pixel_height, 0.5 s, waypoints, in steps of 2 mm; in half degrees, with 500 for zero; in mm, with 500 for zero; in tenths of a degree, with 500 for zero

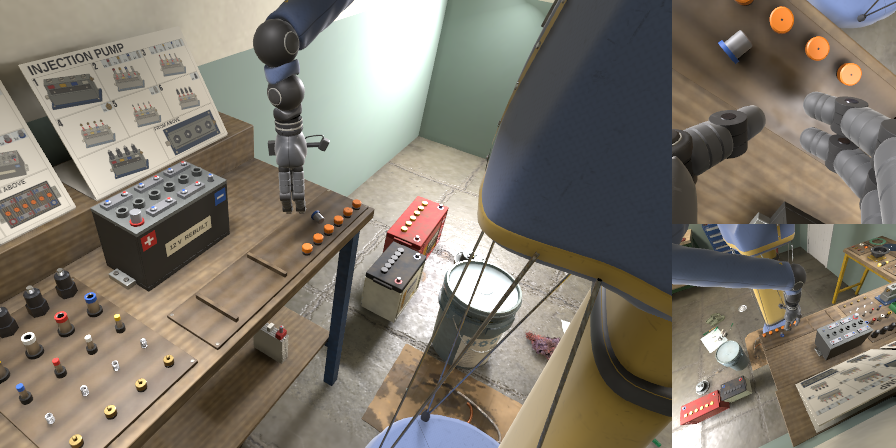R -40 640 919, 11 99 -5, 0 -5 -100, 28, tips 0 -26 177, 15 24 178, -15 24 178. Base. Camera 1565, 5 61 79, 100 -9 0

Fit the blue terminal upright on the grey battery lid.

R321204442499568497501t500500500i500500500m500500500 B500500500
